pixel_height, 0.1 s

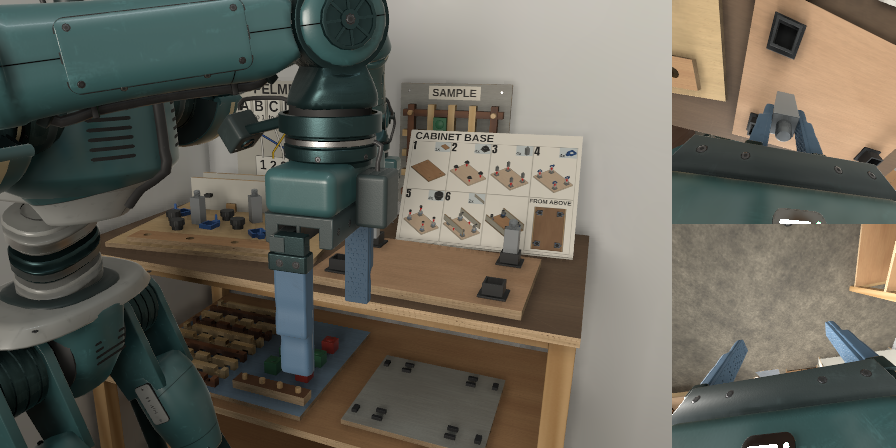R -4 189 393, 0 100 0, 36 0 93, 110. L 79 336 1230, -1 100 1, 95 1 -32, 29. Base. Camera 462, 0 29 96, 100 0 0

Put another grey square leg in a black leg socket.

R330316273 L393215126499503499491 B500500500
